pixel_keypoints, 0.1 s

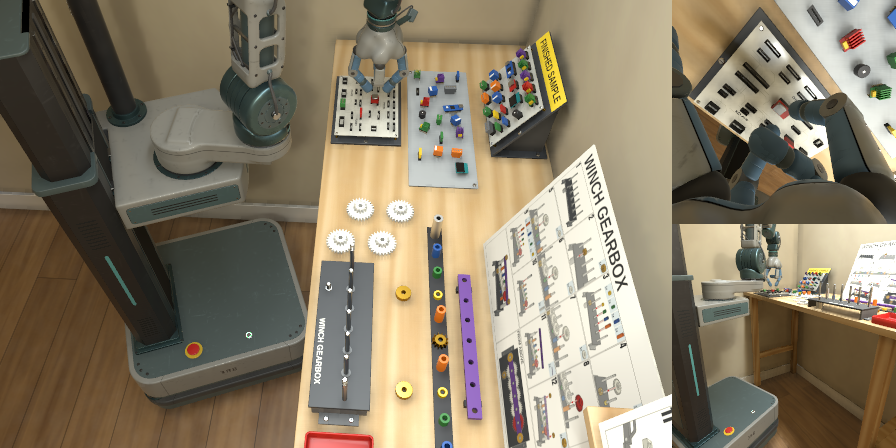R 93 -309 1292, 1 59 81, -2 81 -59, 80, tips 0 -123 138, 20 0 157, 0 -23 105, -20 0 157. Base. Camera 1725, -1 -59 -81

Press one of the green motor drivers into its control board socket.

R557232487546278489561324487t500497497i500500500m500500500r500500500 B500500500
